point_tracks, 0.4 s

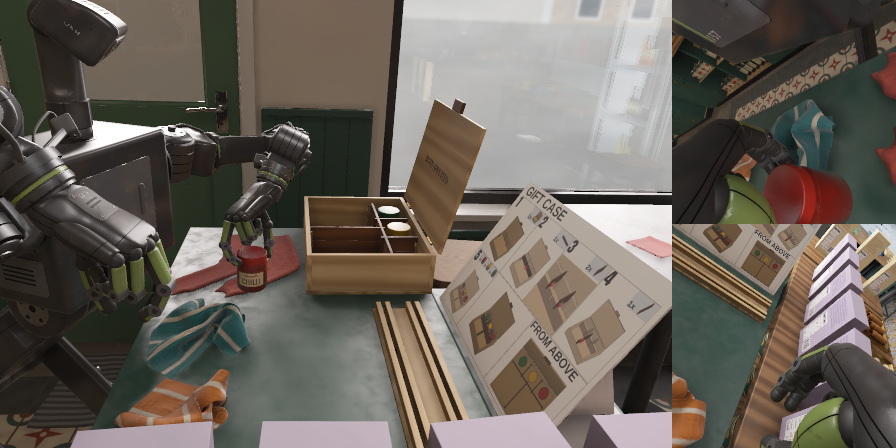R -225 87 543, -4 92 39, 100 5 -3, 28, tips 15 25 124, 24 69 125, 6 69 125, -10 40 66, -22 39 59. L -162 59 957, 12 98 18, 82 -19 53, 49, tips 16 -13 125, 24 -78 126, 6 -77 126, -10 -42 56, -22 -41 52. Base. Camera 1347, 4 -92 -38
0: (112.0, 199.1, 0.496)
1: (104.7, 302.0, 0.544)
2: (149.0, 304.6, 0.543)
3: (0.015, 0.025, 0.124)
4: (0.024, 0.069, 0.125)
5: (0.006, 0.069, 0.125)
6: (-0.010, 0.040, 0.066)
7: (-0.022, 0.039, 0.059)
10: (240.7, 191.8, 0.936)
11: (266.4, 250.0, 0.976)
12: (233.2, 258.3, 0.939)
13: (0.016, -0.013, 0.125)
14: (0.024, -0.078, 0.126)
15: (0.006, -0.077, 0.126)
16: (-0.010, -0.042, 0.056)
17: (-0.022, -0.041, 0.052)
base: (0.000, 0.000, 0.000)

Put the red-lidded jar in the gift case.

0: (112.1, 199.2, 0.496)
1: (104.8, 302.0, 0.544)
2: (149.0, 304.7, 0.542)
4: (0.024, 0.068, 0.125)
7: (-0.021, 0.039, 0.059)
10: (246.3, 165.1, 0.921)
11: (269.0, 225.7, 0.959)
12: (243.4, 232.0, 0.928)
13: (0.017, -0.041, 0.119)
14: (0.022, -0.063, 0.123)
15: (0.006, -0.063, 0.122)
16: (-0.011, -0.042, 0.056)
17: (-0.022, -0.041, 0.051)
